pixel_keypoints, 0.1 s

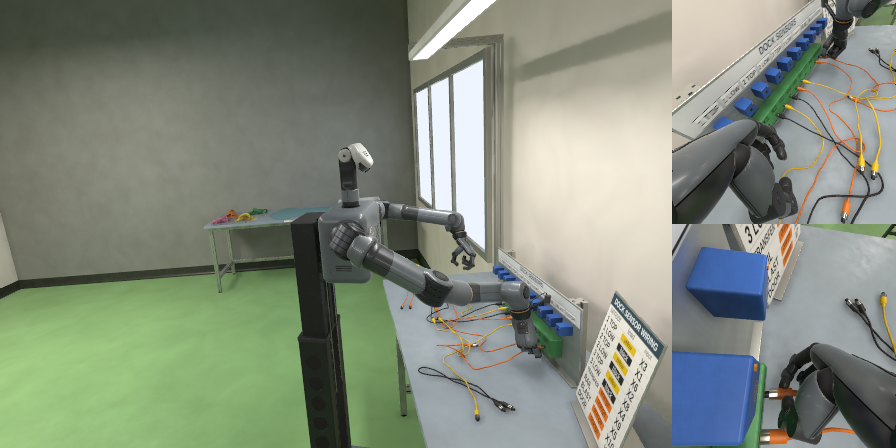R 688 427 1436, 54 63 56, -29 76 -59, 0, tips 13 37 107, 25 57 110, 6 44 64, -14 43 57. L 565 200 1904, -33 93 15, -79 -36 50, 12, tips 17 -27 108, 26 -66 108, 6 -44 75, -13 -40 66. Base. Camera 849, -9 -97 -22

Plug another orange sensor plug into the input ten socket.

R688655504700675503701684503t508521487i498478484m500501500r500500500 L632528501618561502627567499t500500500i500500500m500500500r500500500
